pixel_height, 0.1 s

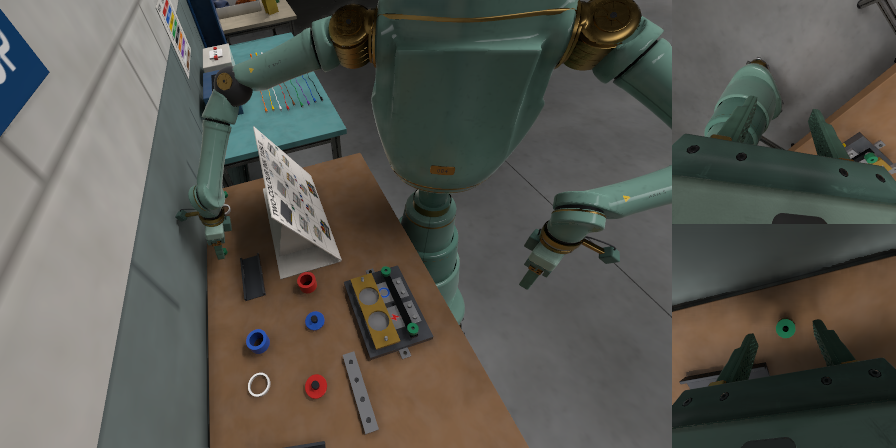R -441 760 590, -20 98 -6, -28 0 96, 70. L 393 664 383, 0 100 0, -72 0 -69, 66. Base. Camera 806, -7 76 65, 100 10 0

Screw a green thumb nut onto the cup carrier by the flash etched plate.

R219245043500500500500 L533272142 B500500500
